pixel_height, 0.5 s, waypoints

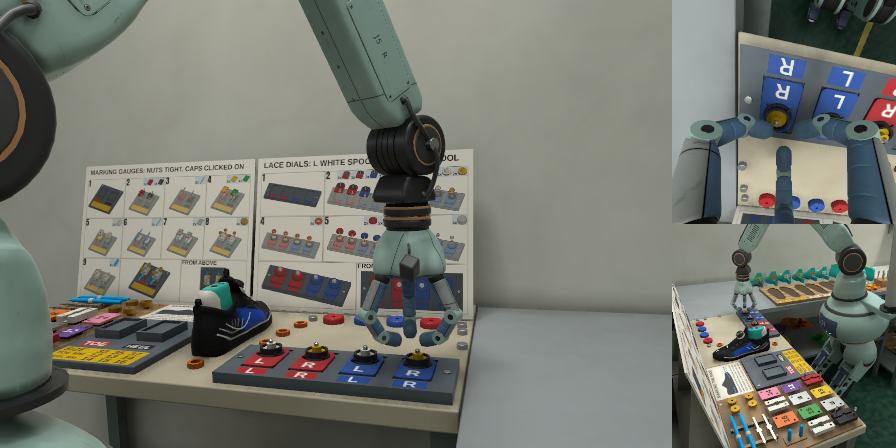R 88 222 661, 0 100 0, -80 0 60, 27, tips 0 -22 132, 19 11 132, -19 11 132. Base. Camera 265, 0 10 100, 100 4 0

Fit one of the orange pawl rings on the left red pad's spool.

R327316036500480500500t500500500i500500500m500500500 B500500500
